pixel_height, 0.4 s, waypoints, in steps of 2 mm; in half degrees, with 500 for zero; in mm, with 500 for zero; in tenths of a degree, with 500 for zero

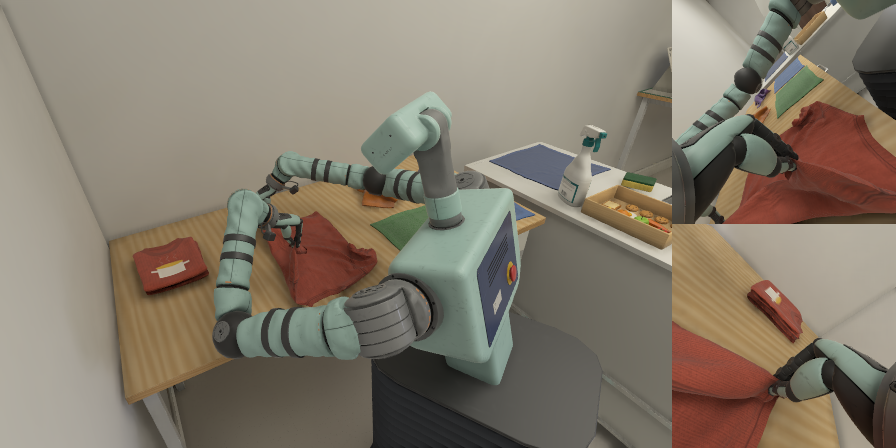R -276 682 1093, -11 99 -4, -94 -12 -33, 0, tips 13 31 105, 18 42 106, 5 43 106. L -131 611 845, 10 99 9, -73 13 -68, 0, tips 10 -34 105, 18 -39 104, 2 -41 107. Base. Camera 1523, -2 55 84, 100 4 0

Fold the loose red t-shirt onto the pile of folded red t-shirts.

R255218421500500502500t505537479i497475486m500488493 L291240462501498499500t508464479i496520488m502514491 B500500500
